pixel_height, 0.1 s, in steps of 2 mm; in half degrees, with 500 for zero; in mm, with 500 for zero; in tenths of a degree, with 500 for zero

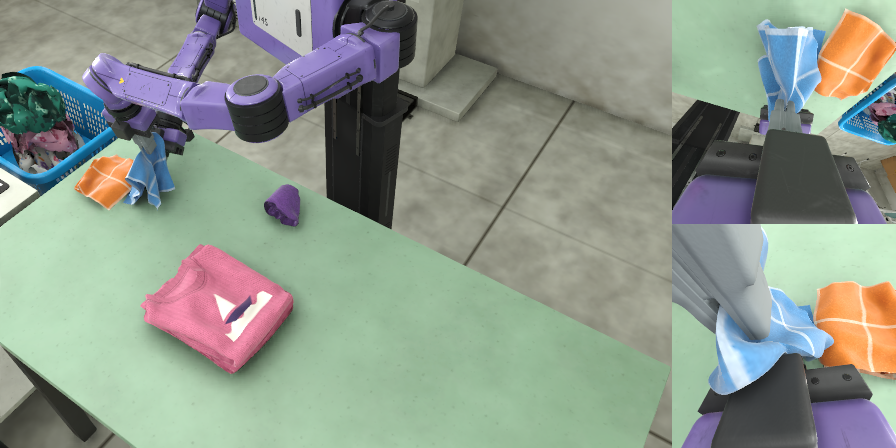R -423 1007 990, -23 58 -78, -96 0 29, 6. L -411 909 1000, 7 98 19, -93 0 36, 3. Base. Camera 1835, 0 76 65, 100 0 0

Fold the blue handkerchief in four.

R149180414501500500495 L147143463500500500497 B500500500
